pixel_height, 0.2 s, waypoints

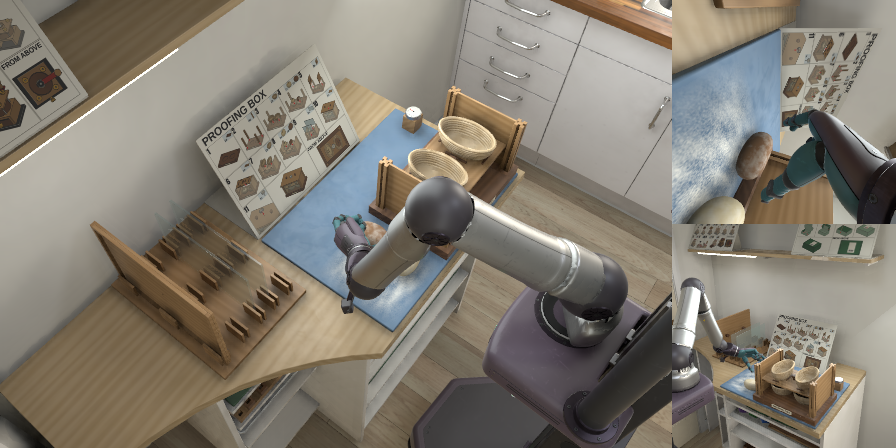R 56 1194 802, 49 56 66, -80 0 60, 96, tips 15 -12 123, 24 106 124, 6 106 126, -10 40 65, -21 40 59. Base. Camera 1283, -1 82 57, 100 1 0

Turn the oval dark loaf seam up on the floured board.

R365234080500501500500t500500500i500500500m500500500r500500500l499500499 B500500500
